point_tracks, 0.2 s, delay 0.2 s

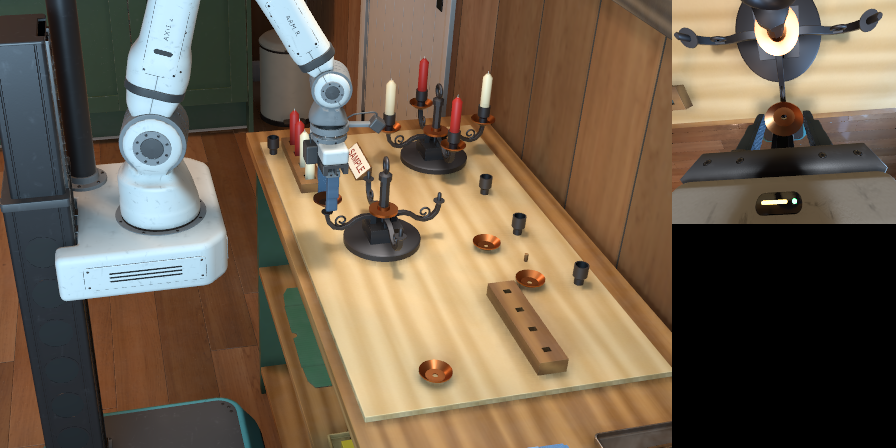R -16 -52 1761, -3 85 52, 24 51 -83, 54. Base. Camera 998, 3 -85 -52
0: (328.2, 136.7, 1.699)
1: (322.0, 185.5, 1.792)
2: (331.2, 204.8, 1.731)
base: (0.000, 0.000, 0.000)

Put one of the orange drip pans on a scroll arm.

0: (327.8, 140.4, 1.703)
1: (322.0, 189.8, 1.793)
2: (330.3, 207.2, 1.738)
